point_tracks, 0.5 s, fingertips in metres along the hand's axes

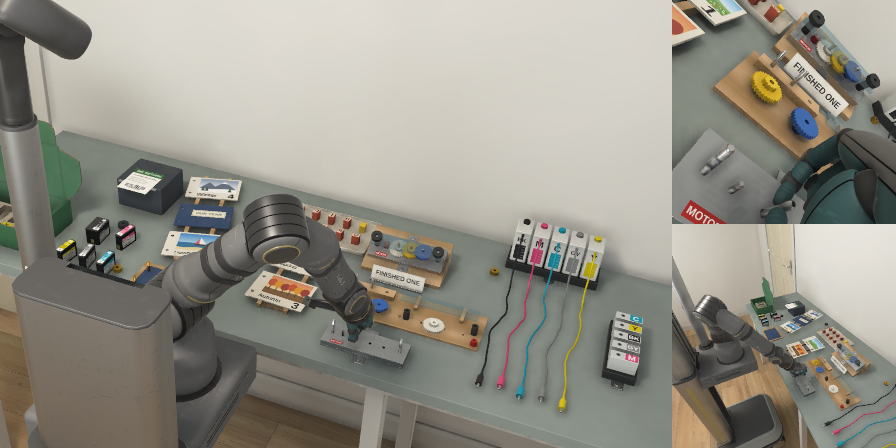R 45 225 1704, -7 82 56, 51 -46 73, 0, tips 15 30 91, 17 45 92, 6 38 53. Base. Camera 1166, 7 -82 -56
0: (362.8, 288.7, 1.637)
1: (354.9, 338.1, 1.697)
2: (359.8, 332.6, 1.712)
3 thumb: (0.015, 0.030, 0.091)
4 index: (0.017, 0.045, 0.092)
5 middle: (0.006, 0.038, 0.053)
base: (0.000, 0.000, 0.000)

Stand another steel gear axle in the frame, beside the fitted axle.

0: (362.8, 288.7, 1.637)
1: (353.9, 339.2, 1.694)
2: (360.7, 331.5, 1.715)
3 thumb: (0.014, 0.025, 0.090)
4 index: (0.016, 0.054, 0.092)
5 middle: (0.006, 0.037, 0.059)
